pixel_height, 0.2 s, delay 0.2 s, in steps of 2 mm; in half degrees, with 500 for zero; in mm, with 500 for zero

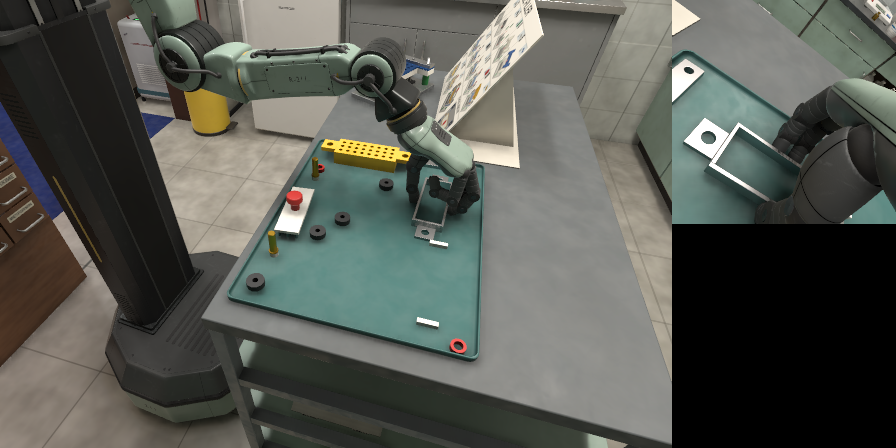R 188 467 579, 0 100 0, 94 0 -33, 51, tips 19 19 149, 31 89 150, 8 89 150, -13 49 80. Camera 1370, 1 68 74, 100 -1 0

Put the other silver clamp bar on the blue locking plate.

R435194457500500500483t502522496i499489498m500490496r500500494
